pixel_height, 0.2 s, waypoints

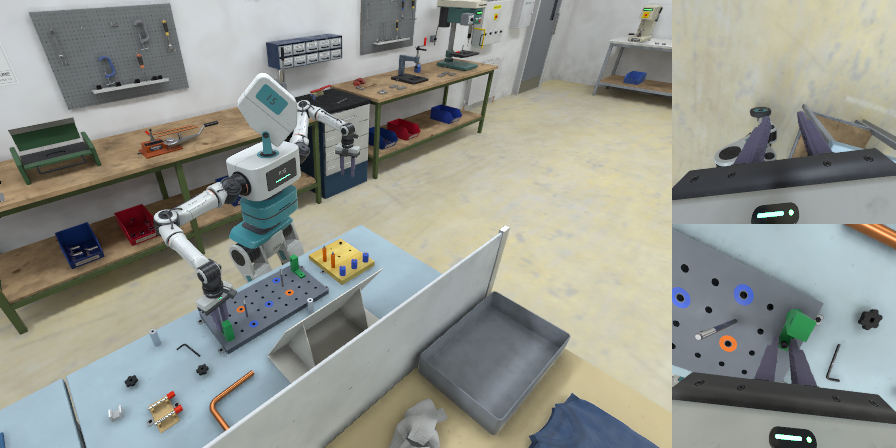R -441 1098 965, 0 100 0, -56 -1 -83, 20. L 50 964 1939, 0 100 0, 91 0 -41, 50. Base. Camera 1147, -1 56 83, 100 2 0

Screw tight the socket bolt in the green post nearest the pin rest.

R222324049500443500500 L347173183500500500500 B500500500
